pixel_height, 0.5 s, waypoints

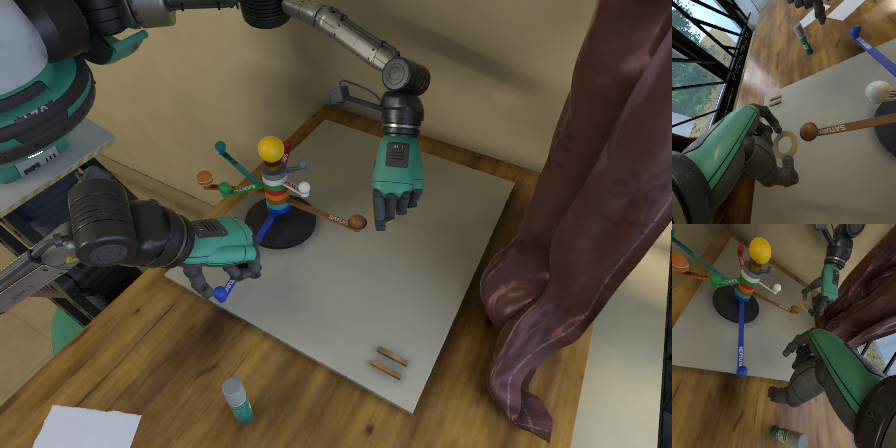R -145 487 350, 0 100 0, 76 0 65, 37, tips 15 11 124, 15 82 125, 6 44 75, -10 40 66, -21 39 60. L 78 529 506, 1 100 1, 14 -1 99, 25, tips 17 -19 107, 17 -73 108, 6 -45 63, -10 -42 56, -22 -41 51. Base. Camera 641, 0 74 68, 100 0 0

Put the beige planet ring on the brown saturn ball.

R229275154500500500499t500500500i500500500m500500500r500500500l500500500 L371211123500509501485t500495499i501506498m500500500r500500500l501500501 B500500500
